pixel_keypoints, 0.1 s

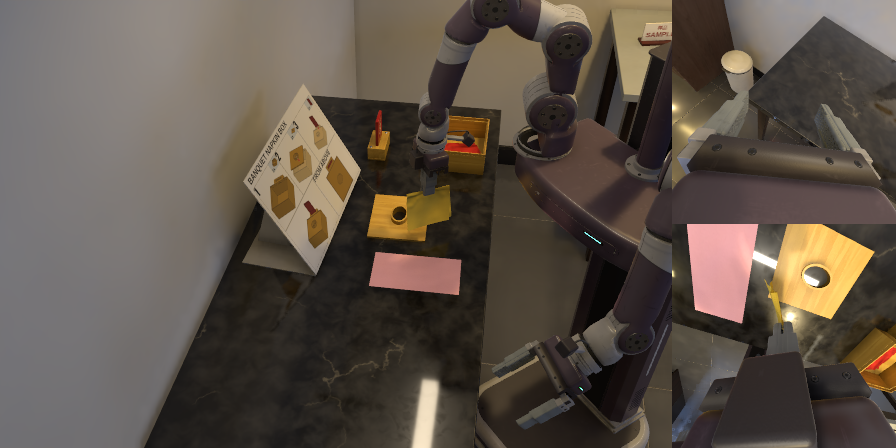R 221 -85 1689, 3 75 66, -34 -62 71, 2. L 307 297 1219, -79 55 27, -25 -69 68, 94. Base. Camera 1226, -5 -74 -67

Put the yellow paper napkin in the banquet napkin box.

R601365522599428524597422521 L735702500661713500689797500 B500500500
